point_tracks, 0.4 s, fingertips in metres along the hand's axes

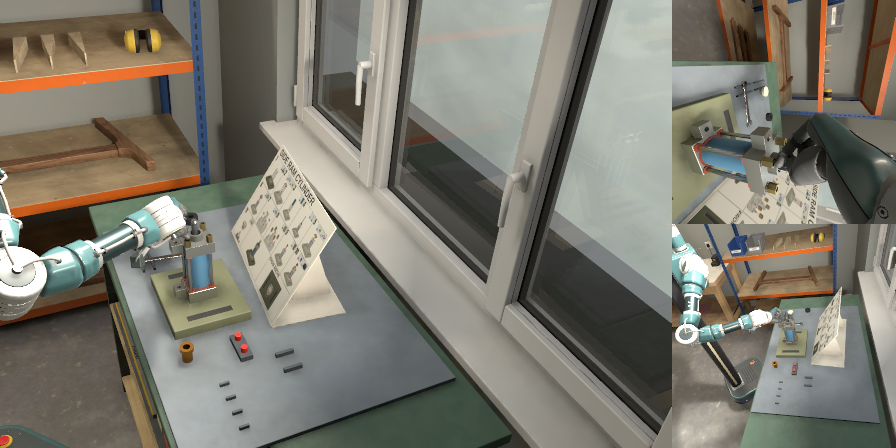R -343 23 1560, 43 34 84, -72 -43 54, 0, tips 9 56 116, 19 41 119, 7 45 63, -10 43 56, -22 42 51. Base. Camera 1920, 6 -83 -56
0: (151.5, 215.0, 1.460)
1: (188.3, 235.1, 1.555)
2: (183.0, 231.3, 1.566)
3 thumb: (0.009, 0.056, 0.116)
4 index: (0.019, 0.041, 0.119)
5 middle: (0.007, 0.045, 0.063)
6 ring: (-0.010, 0.043, 0.056)
7 little: (-0.022, 0.042, 0.051)
base: (0.000, 0.000, 0.000)

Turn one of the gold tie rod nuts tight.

0: (150.9, 219.0, 1.456)
1: (187.8, 239.4, 1.551)
2: (182.5, 235.5, 1.562)
3 thumb: (0.016, 0.051, 0.118)
4 index: (0.019, 0.042, 0.117)
5 middle: (0.007, 0.045, 0.067)
6 ring: (-0.010, 0.041, 0.061)
7 little: (-0.021, 0.041, 0.054)
